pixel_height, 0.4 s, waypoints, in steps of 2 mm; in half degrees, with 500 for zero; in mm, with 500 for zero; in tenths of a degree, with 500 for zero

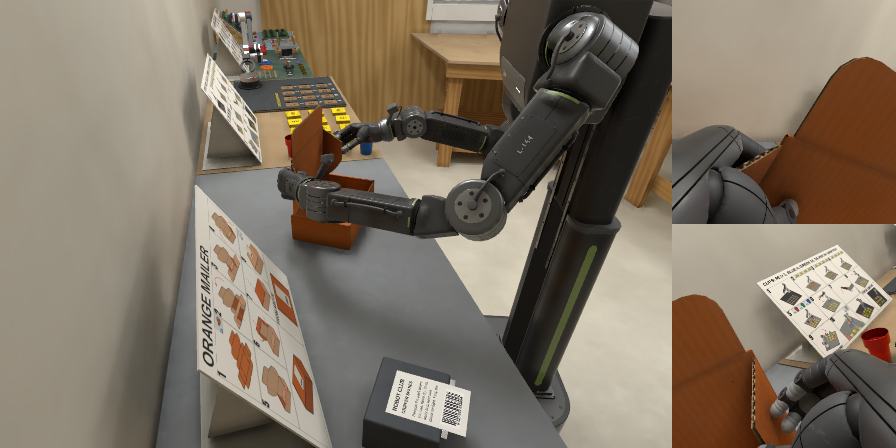R 10 494 1082, -73 41 -55, -62 -3 79, 20, tips 14 22 105, 18 58 106, 4 53 105, -10 51 101, -23 51 92. L -90 495 930, 18 32 93, 98 4 -20, 0, tips 12 -39 100, 19 -50 105, 4 -51 104, -10 -52 101, -23 -54 92. Base. Camera 1463, 0 57 82, 100 1 0

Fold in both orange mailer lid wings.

R338149484500499500511t499495500i500506498m500508500r500510501l500512500 L300173483501502499500t500497499i497518491m500510495r500506498l500503499 B500500500
